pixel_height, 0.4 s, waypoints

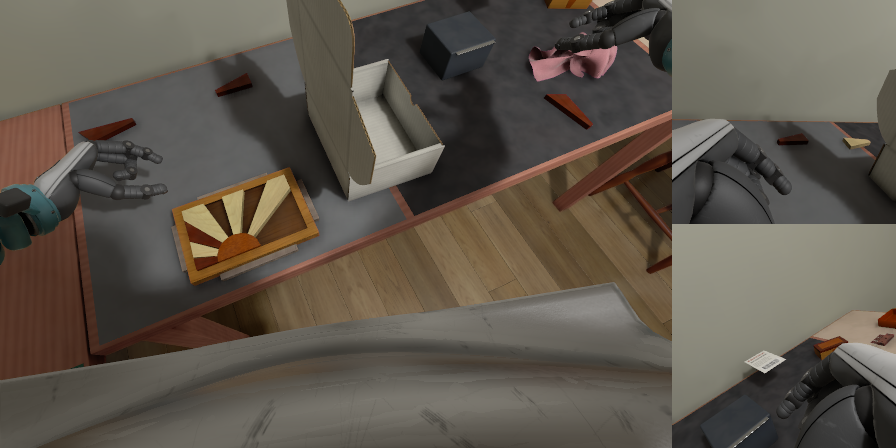R 348 316 450, -66 57 48, 59 0 81, 24, tips 15 19 124, 15 74 125, 6 44 74. L -276 417 273, 78 57 26, 32 0 -95, 25, tips 15 -18 125, 15 -74 125, 7 -44 74. Base. Head -9 66. Camera 537, 0 91 41, 100 0 0

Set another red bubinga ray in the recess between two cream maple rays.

R573031222500500500499t500500500i500500500m500500499 L154172121500500500499t500500500i500500500m500500499 B535512416
